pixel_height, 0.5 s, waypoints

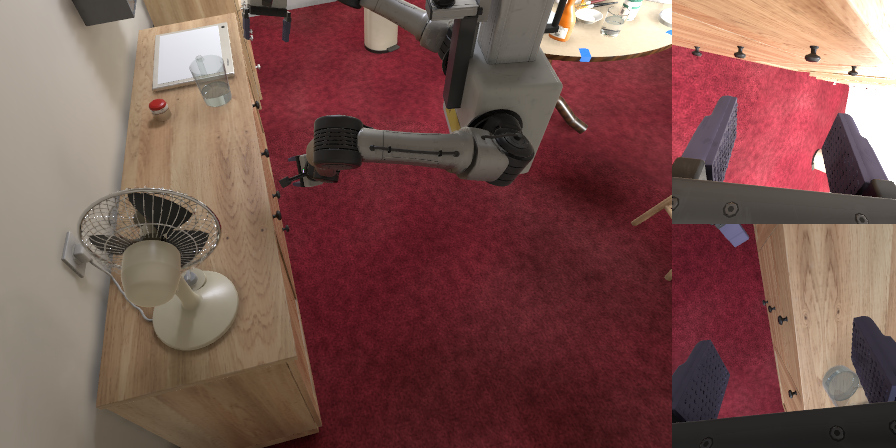R -231 581 1100, -17 92 -36, -92 -28 -26, 94. L -191 944 944, -60 57 55, -11 -75 65, 66. Camera 1301, -6 79 61, 100 7 0

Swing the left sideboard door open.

R265034720 L304195278437482516500
